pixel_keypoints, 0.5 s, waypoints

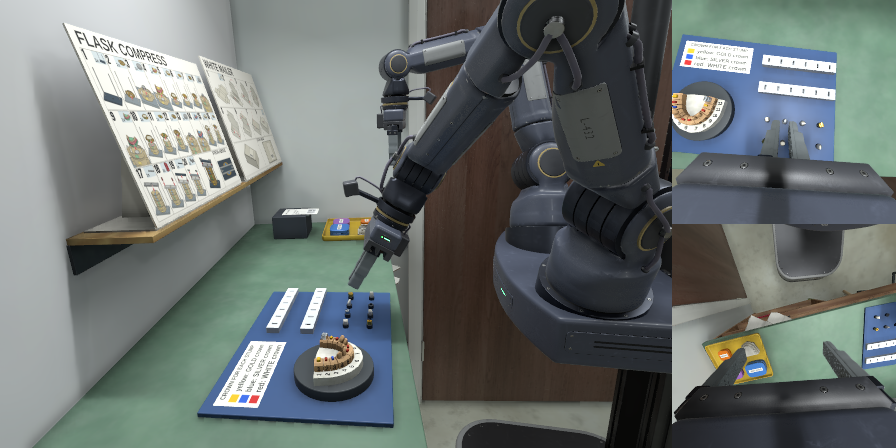R 155 -172 990, 5 96 27, -23 27 -93, 110. L 36 99 684, -45 85 28, 10 -27 96, 12. Camera 368, -5 -96 -27

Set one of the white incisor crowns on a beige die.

R558329501560396501556405501 L562503616532575602535584606
